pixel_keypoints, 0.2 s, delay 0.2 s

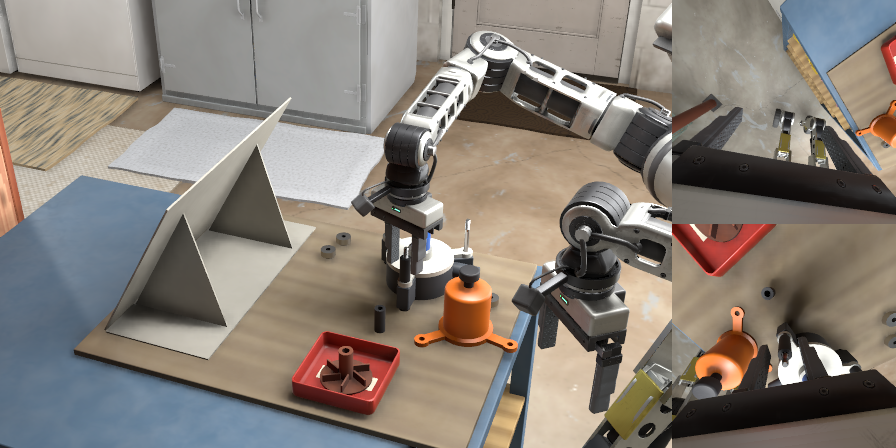R 112 59 1530, 1 85 52, -72 -35 60, 40. L 278 170 1109, 1 85 52, -31 -49 81, 110. Base. Camera 963, -1 -85 -52

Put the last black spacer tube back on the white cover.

R548486475563591479531575474 L746590500 B500500500
